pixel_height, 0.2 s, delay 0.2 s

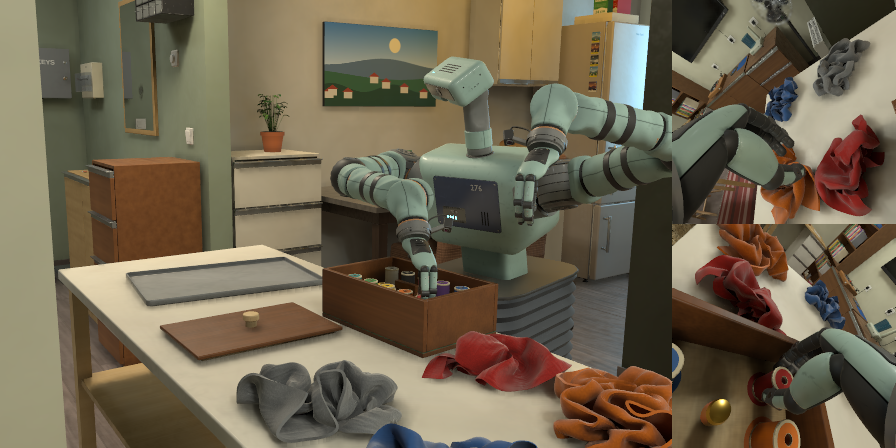R 166 355 1201, 1 100 0, 8 0 -100, 21, tips 13 22 104, 18 55 105, 4 56 105. L 315 180 1097, 0 100 0, 49 0 87, 21, tips 12 -23 104, 18 -56 105, 3 -56 105. Base. Camera 442, 0 17 98, 100 0 0

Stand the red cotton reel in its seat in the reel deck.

R424300086500500500505t500497500i500503500m500503500 L526215261500500500501t500500500 B500500500
